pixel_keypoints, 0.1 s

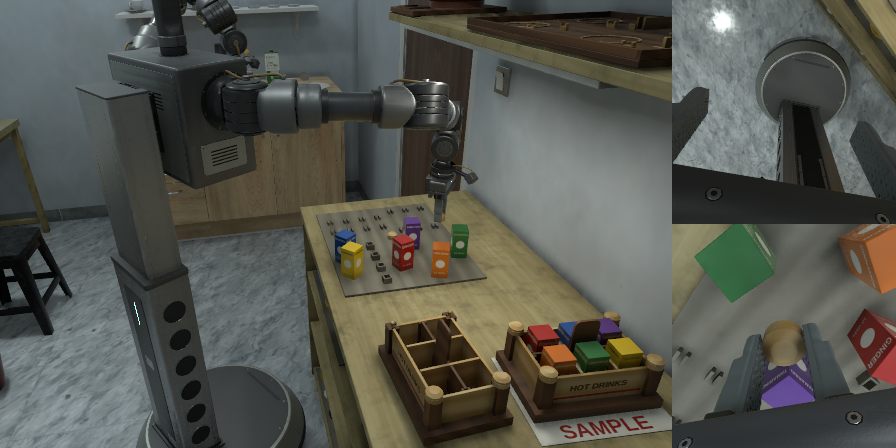R 297 -26 1419, 3 89 45, -44 42 -80, 30. L -300 -358 1573, 2 89 45, 69 31 -65, 110. Base. Camera 770, -2 -89 -46

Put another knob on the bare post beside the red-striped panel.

R601440474599496467597500483 L401272499417335499394325499 B500500500
